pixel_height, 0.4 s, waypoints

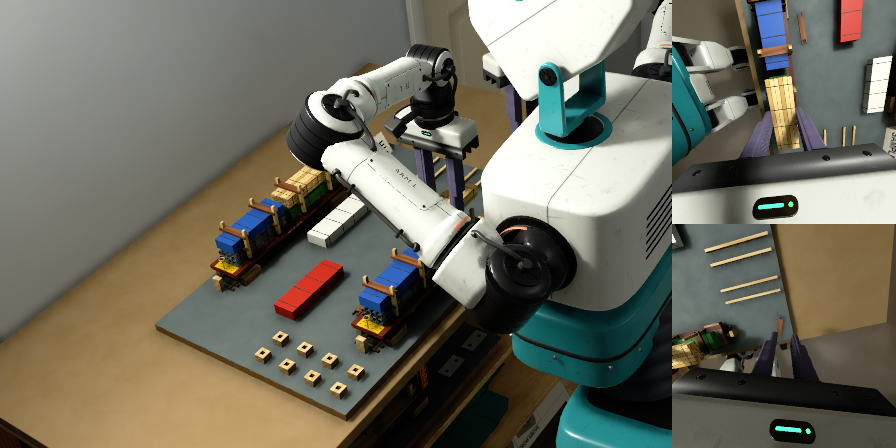R 178 1056 1669, 0 100 0, 86 0 50, 25. L 18 1062 1483, 0 100 0, -78 0 62, 42. Base. Camera 1203, -9 58 81, 99 15 0

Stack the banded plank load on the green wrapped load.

R524128148500499499500 L444207132500500500488
